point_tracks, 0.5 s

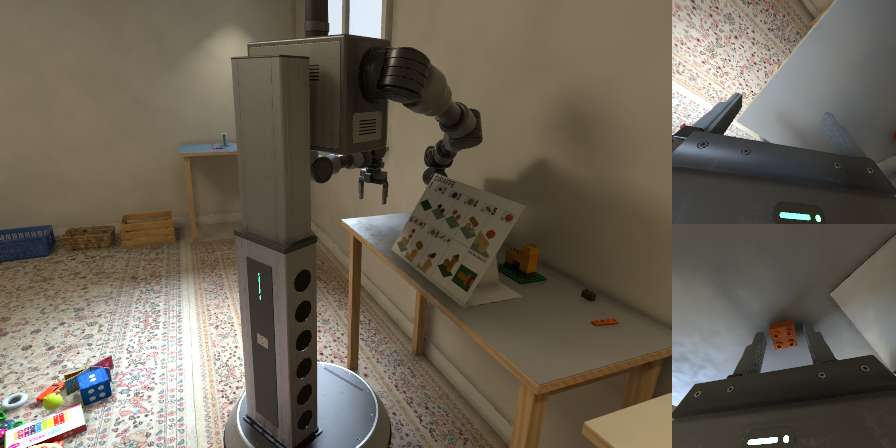R 356 32 1587, -1 95 32, -25 30 -92, 52. L 155 -107 1780, -1 95 32, 75 22 -62, 110. Base. Camera 551, 1 -95 -32
0: (432.0, 200.8, 1.549)
1: (429.7, 228.4, 1.620)
2: (428.9, 234.6, 1.553)
10: (372.6, 169.8, 1.742)
11: (384.1, 200.6, 1.740)
12: (359.5, 195.1, 1.821)
base: (0.000, 0.000, 0.000)

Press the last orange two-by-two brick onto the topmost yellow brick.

0: (432.1, 200.9, 1.547)
1: (429.7, 230.7, 1.595)
2: (429.4, 232.4, 1.577)
10: (372.6, 169.8, 1.742)
11: (384.2, 200.6, 1.740)
12: (359.5, 195.1, 1.821)
